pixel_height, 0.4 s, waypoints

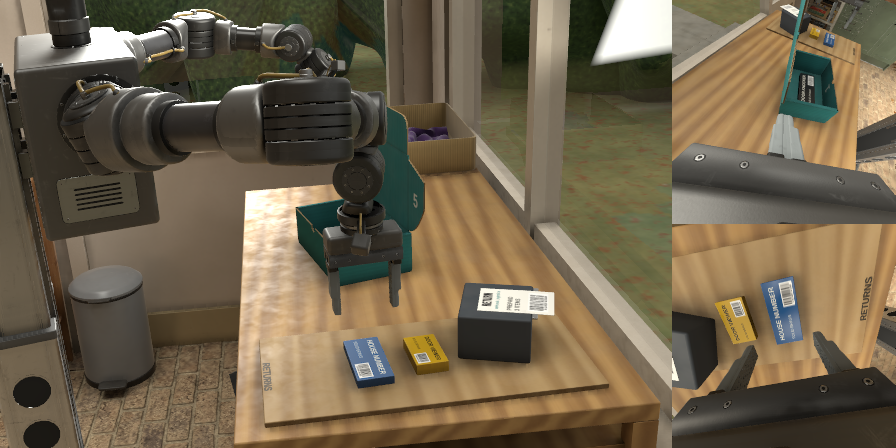R 13 589 1141, 0 100 1, -98 0 -19, 78. L -12 514 1801, 28 57 -77, -94 0 -34, 0. Base. Camera 697, -2 37 93, 100 6 0

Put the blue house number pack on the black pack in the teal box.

R365326077499501501500 L343134183500500500501 B500500500
